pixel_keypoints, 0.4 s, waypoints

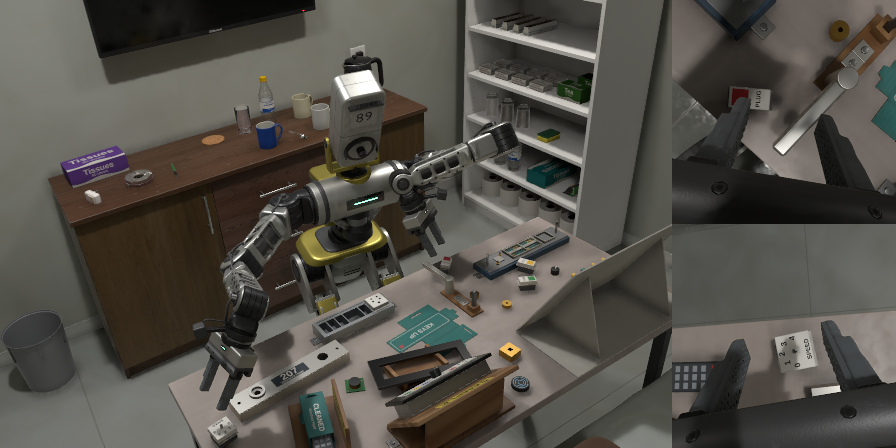R -250 350 1302, -38 92 13, -63 -36 69, 61. L 276 61 1748, 49 83 25, -45 49 -74, 55. Base. Camera 1084, -9 -85 -52

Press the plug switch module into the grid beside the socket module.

R399674501388769501369737500 L590489518605551521611529522 B499500500
